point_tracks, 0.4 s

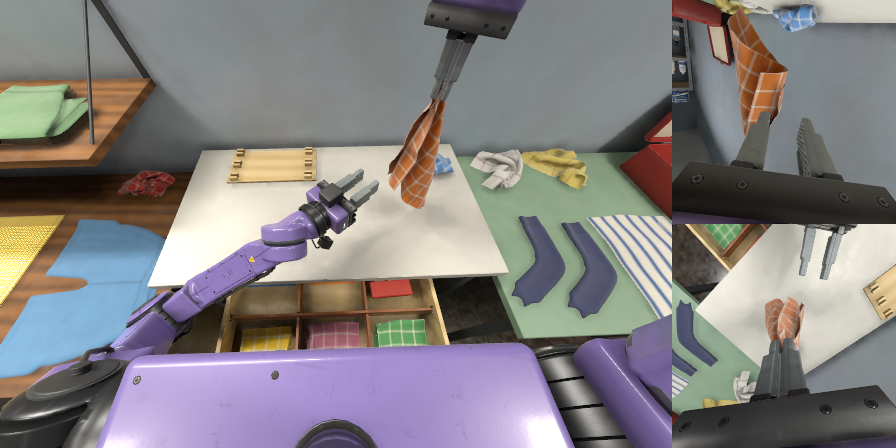R 160 -206 338, 0 53 85, -88 -40 24, 3. L 62 -89 475, 74 -57 35, -67 -63 39, 33. Base. Camera 649, 0 -53 -85
0: (487.7, -32.6, 0.236)
1: (448.8, 88.5, 0.335)
2: (433.8, 84.7, 0.340)
10: (321.2, 212.5, 0.433)
11: (355.6, 174.3, 0.485)
12: (373.7, 188.2, 0.464)
base: (0.000, 0.000, 0.000)

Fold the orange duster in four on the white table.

0: (487.7, -32.7, 0.235)
1: (449.7, 88.7, 0.334)
2: (433.0, 84.5, 0.341)
